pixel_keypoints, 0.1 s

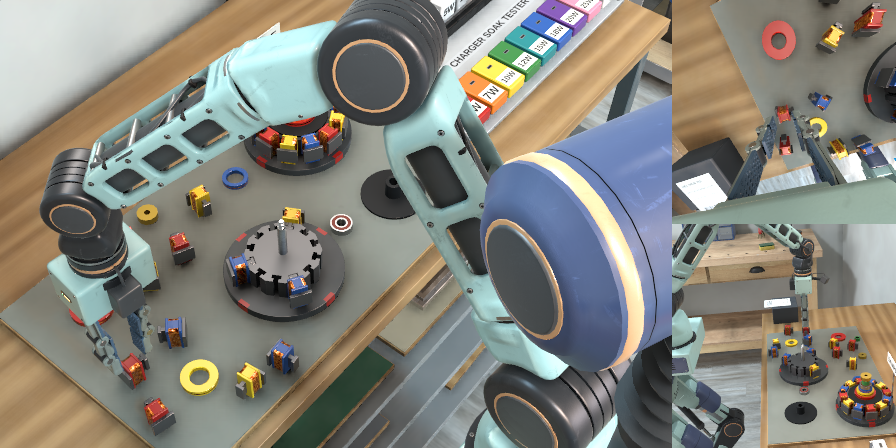R -251 147 1200, 0 63 77, 71 -54 44, 30. Base. Camera 1106, 0 -64 -77

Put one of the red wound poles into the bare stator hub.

R274596502 B500500500
